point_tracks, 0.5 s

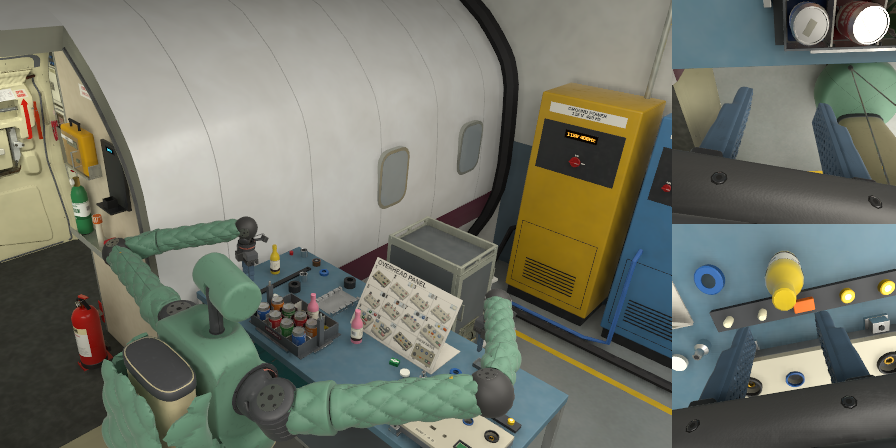R 518 439 1922, -3 89 46, 71 34 -62, 50. L -347 200 2226, -3 89 46, 50 41 -76, 50. Base. Camera 1447, 3 -89 -46
0: (492.1, 322.9, 1.867)
1: (477.6, 346.2, 1.944)
2: (495.5, 356.2, 1.900)
10: (246.1, 247.1, 2.171)
11: (250.8, 277.8, 2.199)
12: (244.1, 269.3, 2.253)
base: (0.000, 0.000, 0.000)

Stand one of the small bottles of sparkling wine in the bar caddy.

0: (493.1, 323.2, 1.866)
1: (478.7, 346.6, 1.942)
2: (496.6, 356.5, 1.899)
10: (246.0, 247.1, 2.172)
11: (250.8, 277.7, 2.199)
12: (244.0, 269.3, 2.253)
